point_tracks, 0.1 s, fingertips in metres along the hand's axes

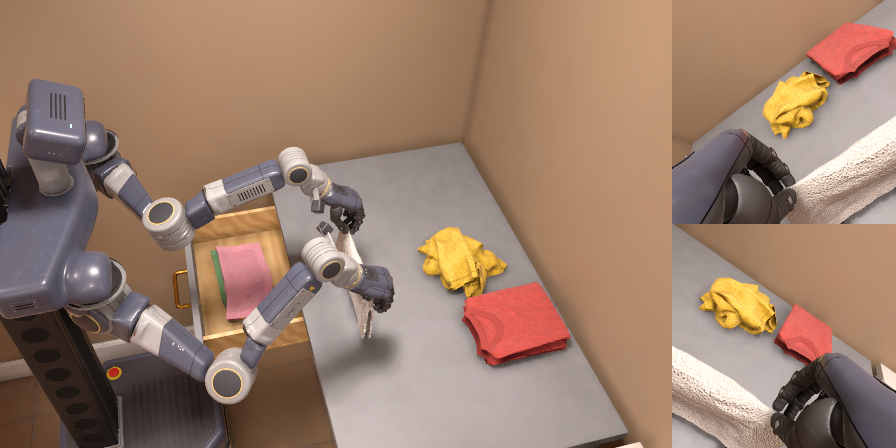R 76 163 1489, -2 61 79, 97 -18 17, 0, tips 17 45 122, 20 61 126, 4 58 124, -13 54 122, -27 56 109. L 25 13 1630, 1 72 69, -97 18 -17, 0, tips 16 -45 122, 20 -60 126, 3 -59 125, -13 -53 122, -28 -56 109. Base. Camera 2180, 0 -68 -73
0: (373.2, 266.1, 1.394)
1: (365.1, 297.2, 1.488)
2: (373.7, 295.4, 1.491)
3 thumb: (0.017, 0.045, 0.122)
4 index: (0.020, 0.061, 0.126)
5 middle: (0.004, 0.058, 0.124)
6 ring: (-0.013, 0.054, 0.122)
7 little: (-0.027, 0.056, 0.109)
10: (345.4, 191.0, 1.547)
11: (341.4, 229.1, 1.629)
12: (349.3, 227.7, 1.632)
13 thumb: (0.016, -0.045, 0.122)
14 index: (0.020, -0.060, 0.126)
15 middle: (0.003, -0.059, 0.125)
16 ring: (-0.013, -0.053, 0.122)
17 little: (-0.028, -0.056, 0.109)
base: (0.000, 0.000, 0.000)

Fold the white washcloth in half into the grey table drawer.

0: (373.5, 266.6, 1.394)
1: (365.3, 297.6, 1.488)
2: (374.0, 295.8, 1.491)
3 thumb: (0.019, 0.066, 0.110)
4 index: (0.020, 0.042, 0.118)
5 middle: (0.004, 0.051, 0.121)
10: (345.6, 191.4, 1.547)
11: (341.6, 229.4, 1.628)
12: (349.5, 227.9, 1.632)
13 thumb: (0.019, -0.067, 0.111)
14 index: (0.020, -0.042, 0.118)
15 middle: (0.004, -0.050, 0.121)
16 ring: (-0.013, -0.054, 0.122)
base: (0.000, 0.022, 0.000)
